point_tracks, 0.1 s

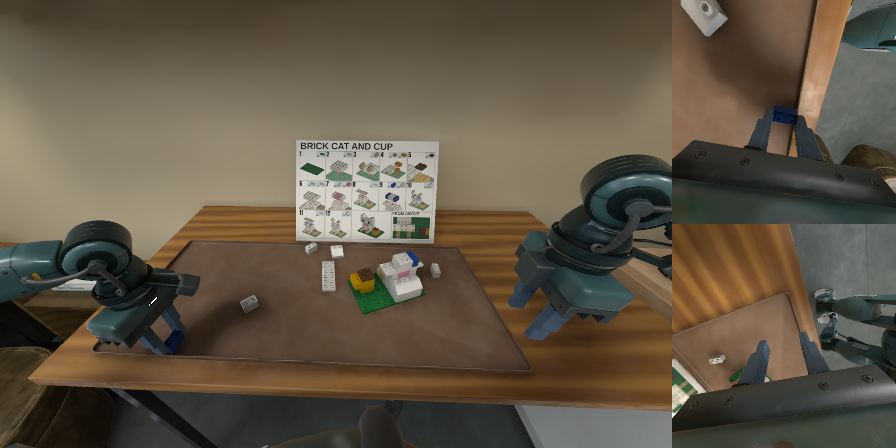R 291 139 341, 1 82 57, -15 57 -81, 42. L -305 205 407, 0 82 57, -15 56 -81, 30. Base. Camera 441, 0 -82 -57
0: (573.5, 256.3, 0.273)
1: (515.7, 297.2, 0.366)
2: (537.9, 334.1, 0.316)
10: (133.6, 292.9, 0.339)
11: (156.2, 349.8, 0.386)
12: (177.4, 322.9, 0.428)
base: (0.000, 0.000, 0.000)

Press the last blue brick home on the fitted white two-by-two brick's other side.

0: (573.7, 256.2, 0.273)
1: (515.8, 297.1, 0.366)
2: (538.0, 334.0, 0.316)
10: (143.5, 278.6, 0.331)
11: (171.9, 330.1, 0.391)
12: (179.8, 319.6, 0.407)
